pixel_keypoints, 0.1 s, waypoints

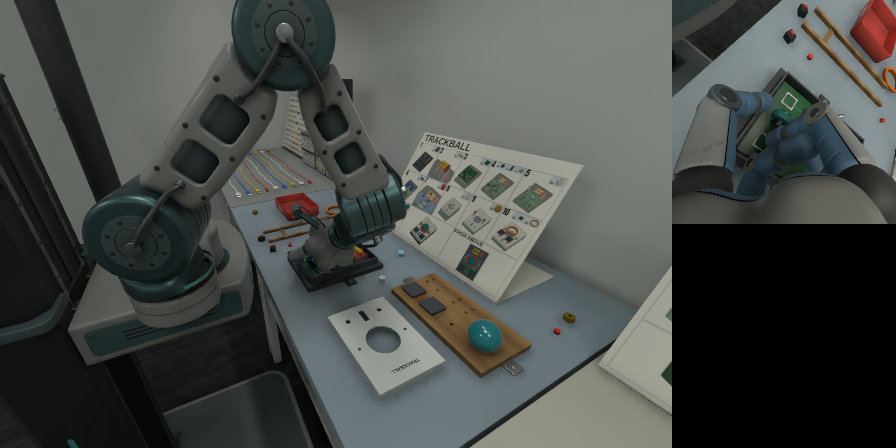R -54 77 705, -41 35 84, 88 -10 46, 33, tips 0 -30 158, -14 0 130, 0 23 157, 23 0 97. Base. Camera 1224, -2 -89 -45

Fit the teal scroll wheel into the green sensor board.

R497515489464542488487537493t500499500i497500497m500505501r501500501 B500500500
